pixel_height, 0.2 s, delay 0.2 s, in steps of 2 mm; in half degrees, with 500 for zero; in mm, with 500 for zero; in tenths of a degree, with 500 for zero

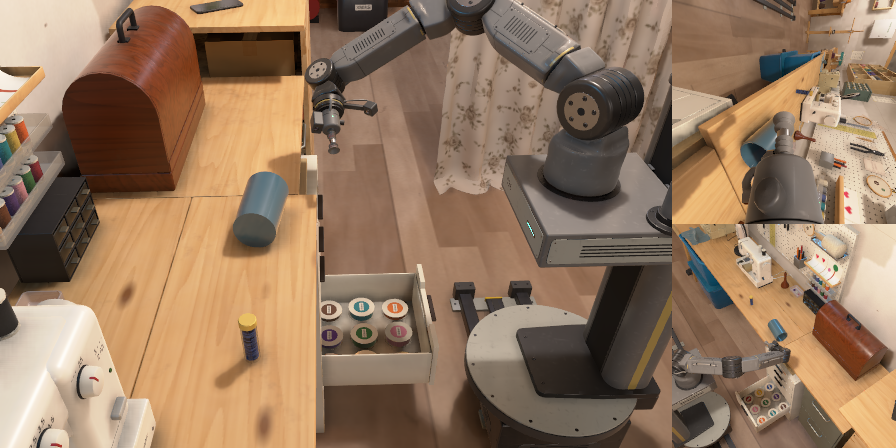R -11 601 1059, 10 39 -92, 25 -90 -36, 40. Base. Camera 1470, -1 60 80, 100 1 0

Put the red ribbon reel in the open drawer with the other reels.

R308151427487522483500 B500500500
